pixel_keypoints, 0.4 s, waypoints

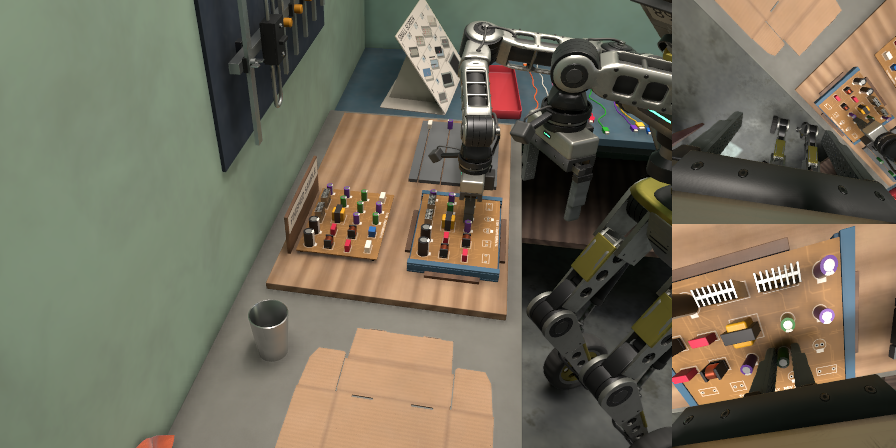R 295 -22 1425, 3 80 60, 22 -59 77, 20. L 335 -51 1008, 3 80 60, -32 -56 76, 110. Base. Camera 905, -3 -80 -60

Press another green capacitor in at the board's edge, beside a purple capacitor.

R638398487632476488633460488 L724350500 B500500500
